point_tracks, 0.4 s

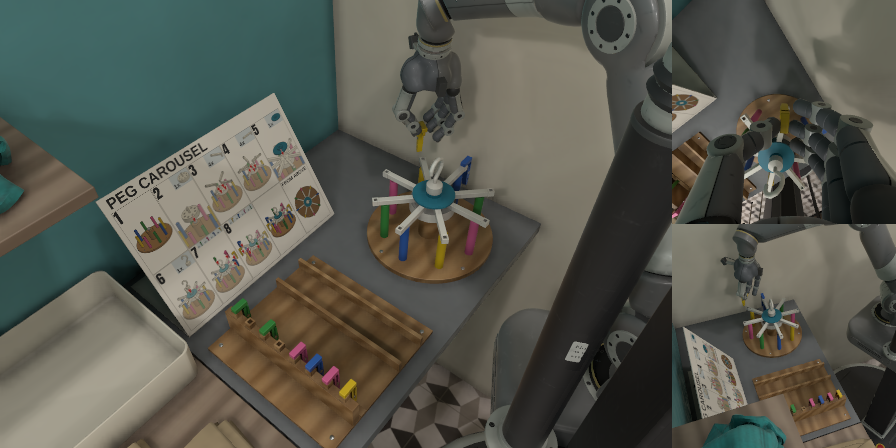R 181 -205 1098, 3 61 79, 98 -19 11, 8, tips 0 -16 177, 30 20 178, 0 16 177, -30 20 178. Base. Camera 847, -4 -70 -71
0: (429.2, 74.9, 1.004)
1: (416.1, 124.6, 1.097)
2: (429.3, 122.3, 1.100)
3: (0.000, -0.016, 0.177)
4: (0.030, 0.020, 0.178)
5: (0.000, 0.016, 0.177)
6: (-0.030, 0.020, 0.178)
base: (0.000, 0.000, 0.000)

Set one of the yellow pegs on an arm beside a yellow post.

0: (427.9, 96.5, 1.040)
1: (417.5, 141.9, 1.135)
2: (426.8, 140.9, 1.136)
3: (0.000, -0.013, 0.176)
4: (0.030, 0.021, 0.178)
5: (0.000, 0.011, 0.175)
6: (-0.030, 0.021, 0.178)
base: (0.000, 0.000, 0.001)
